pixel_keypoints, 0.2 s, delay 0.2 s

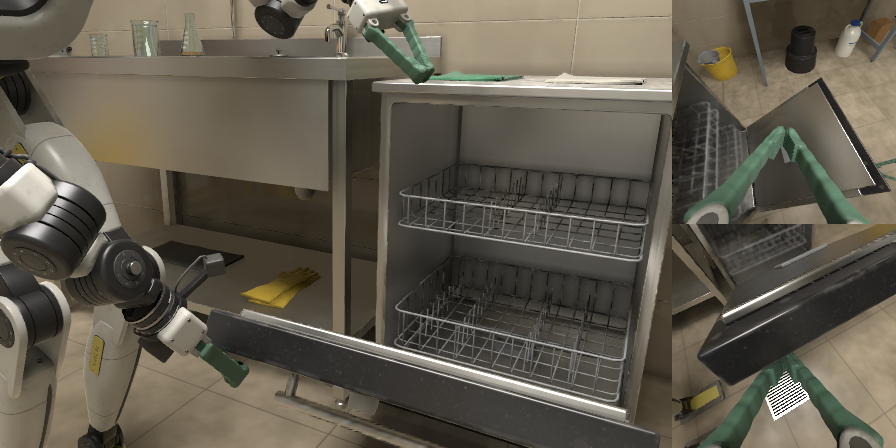R -146 215 814, 49 63 61, 64 22 -74, 0. L 145 -253 942, 52 82 -26, -77 32 -55, 0. Camera 905, 0 -96 -29

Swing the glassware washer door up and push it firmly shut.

R369554535416618534425626531 L556214393594310403605302406
